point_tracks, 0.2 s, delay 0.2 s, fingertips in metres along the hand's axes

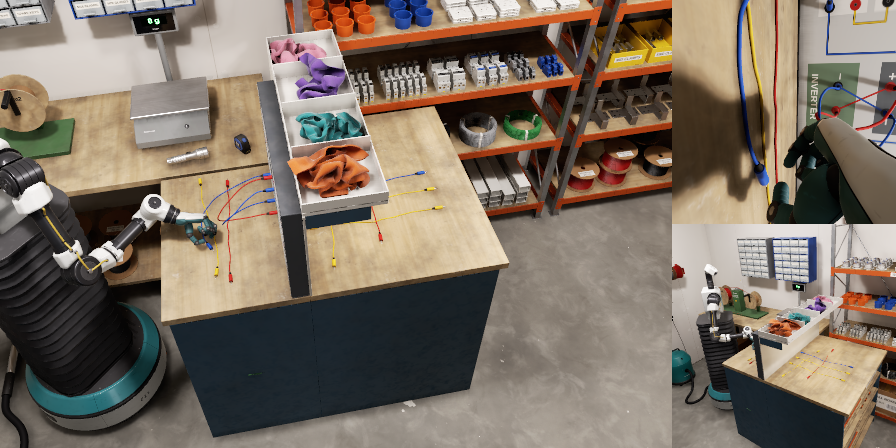R -440 62 2221, 49 87 10, 80 -49 33, 8, tips 17 31 106, 18 64 108, 6 44 74, -10 40 66, -22 39 60. Base. Camera 1691, -3 -68 -73
0: (189.9, 210.7, 2.209)
1: (204.1, 242.9, 2.216)
2: (211.2, 238.9, 2.226)
3 thumb: (0.017, 0.031, 0.106)
4 index: (0.018, 0.064, 0.108)
5 middle: (0.006, 0.044, 0.074)
6 ring: (-0.010, 0.040, 0.066)
7 little: (-0.022, 0.039, 0.060)
base: (0.000, 0.000, 0.000)

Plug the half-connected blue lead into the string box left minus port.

0: (191.0, 216.5, 2.227)
1: (205.1, 248.4, 2.235)
2: (212.2, 244.3, 2.244)
4 index: (0.017, 0.064, 0.108)
5 middle: (0.006, 0.043, 0.073)
7 little: (-0.021, 0.039, 0.060)
